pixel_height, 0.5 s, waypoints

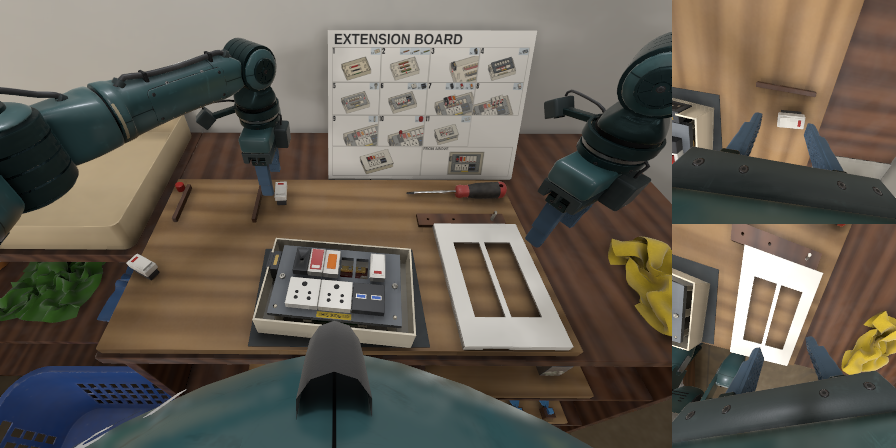R 299 341 294, 1 100 0, 87 -1 50, 60. L -124 413 482, 1 100 -1, 6 1 100, 60. Base. Head 0 49. Camera 504, 0 75 66, 100 0 0

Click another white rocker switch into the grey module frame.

R553226163500500500500 L279173085501482500500 B500500500 E500500
